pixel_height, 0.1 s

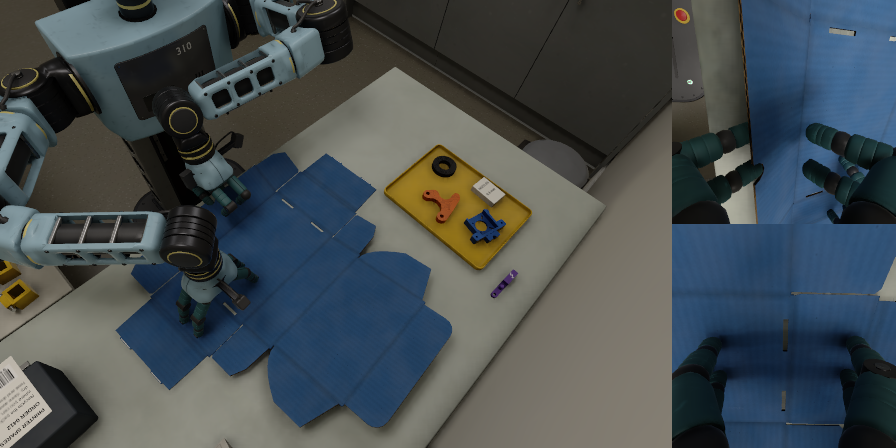R -167 725 270, 1 100 -1, -63 0 -77, 112, tips 19 -67 131, 19 67 131, -19 67 131, -19 -68 130. L -174 712 453, 24 95 -21, 73 -32 -61, 35, tips 19 24 109, 19 -27 111, -19 -26 110, -19 24 109. Base. Camera 739, 5 86 51, 100 -6 0

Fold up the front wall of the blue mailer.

R219299003501500501500t500501500i500499500m500500500r500502501 L237210046507500508497t500500500i500504497m500502498r500500500 B500500500
